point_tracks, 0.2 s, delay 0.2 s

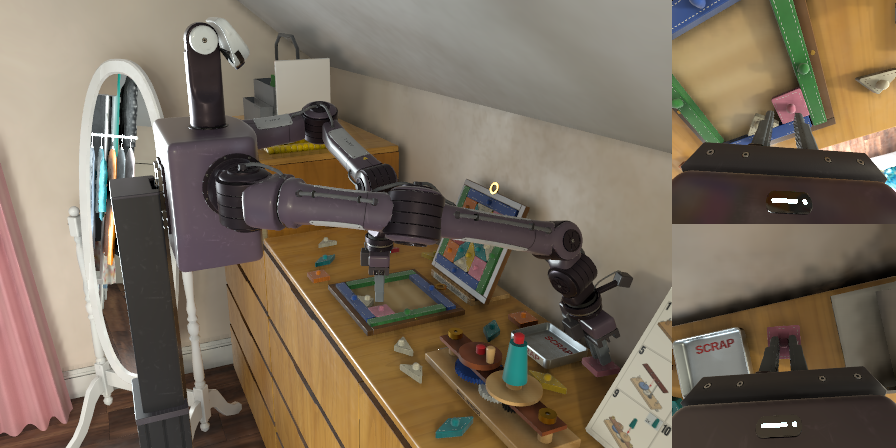R 522 258 1175, 43 80 41, 23 34 -91, 13. L 106 168 1449, 2 94 35, -11 35 -93, 29. Base. Camera 1759, -2 -94 -35
0: (583.8, 308.6, 1.126)
1: (594.4, 349.5, 1.190)
2: (605.1, 358.5, 1.160)
10: (379.0, 246.5, 1.408)
11: (378.3, 296.7, 1.427)
12: (379.1, 287.5, 1.472)
base: (0.000, 0.000, 0.000)

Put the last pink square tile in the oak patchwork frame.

0: (559.8, 278.2, 1.148)
1: (572.6, 321.7, 1.206)
2: (578.8, 326.6, 1.188)
10: (367.8, 231.4, 1.472)
11: (368.9, 279.6, 1.491)
12: (366.8, 271.3, 1.536)
